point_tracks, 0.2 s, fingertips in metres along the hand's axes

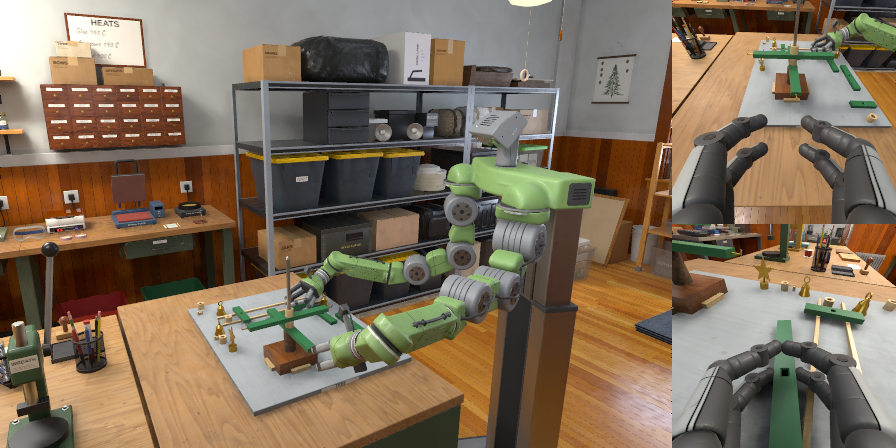R -162 297 1645, -64 58 -50, -73 -26 64, 0, tips 19 -9 143, 18 5 141, -18 19 146, -18 -18 146. L -10 296 1048, -41 34 85, 87 -13 47, 36, tips 18 26 146, 18 -27 147, -18 -27 147, -18 26 147. Base. Camera 749, 0 -97 -25
0: (312.3, 284.2, 1.705)
1: (291.7, 306.9, 1.638)
2: (288.0, 304.8, 1.651)
3 thumb: (0.019, -0.009, 0.143)
4 index: (0.018, 0.005, 0.141)
5 middle: (-0.018, 0.019, 0.146)
6 ring: (-0.018, -0.018, 0.146)
10: (353.8, 346.7, 0.946)
11: (341.1, 349.6, 1.061)
12: (319.5, 356.1, 1.034)
13 thumb: (0.018, 0.026, 0.146)
14 index: (0.018, -0.027, 0.147)
15 middle: (-0.018, -0.027, 0.147)
16 ring: (-0.018, 0.026, 0.147)
base: (0.000, 0.000, 0.000)

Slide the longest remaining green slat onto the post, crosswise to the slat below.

0: (312.3, 284.2, 1.704)
1: (293.2, 307.7, 1.633)
2: (286.5, 303.9, 1.656)
3 thumb: (0.019, -0.016, 0.145)
4 index: (0.018, 0.016, 0.146)
5 middle: (-0.018, 0.016, 0.145)
6 ring: (-0.018, -0.015, 0.145)
10: (353.8, 346.7, 0.946)
11: (341.2, 349.5, 1.061)
12: (319.4, 356.1, 1.034)
14 index: (0.018, -0.026, 0.147)
15 middle: (-0.018, -0.026, 0.147)
